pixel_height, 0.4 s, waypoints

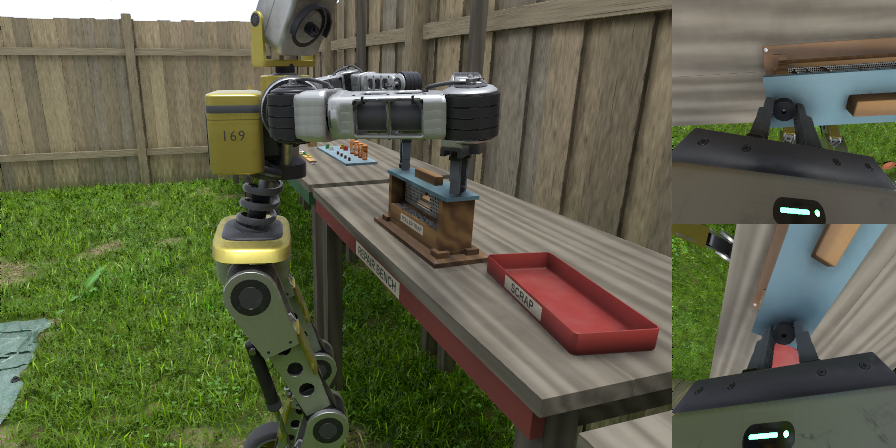R 266 249 1054, 0 100 0, 58 0 82, 28. L 185 248 1325, 0 100 0, 0 0 -100, 29. Base. Camera 404, 0 30 95, 100 0 0

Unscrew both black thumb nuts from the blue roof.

R457186156500401500472 L404163156500402500471 B500500500
